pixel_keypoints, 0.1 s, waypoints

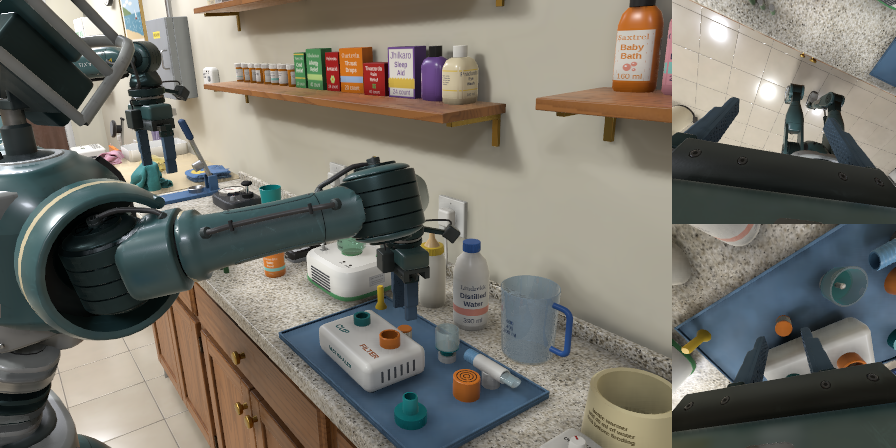R 123 147 1002, 5 95 31, 29 28 -92, 44. L -365 -125 1155, 6 95 32, 65 21 -73, 110. Base. Camera 547, -6 -95 -32

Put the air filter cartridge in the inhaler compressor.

R566554513561635512574658513 L313320500 B500501500
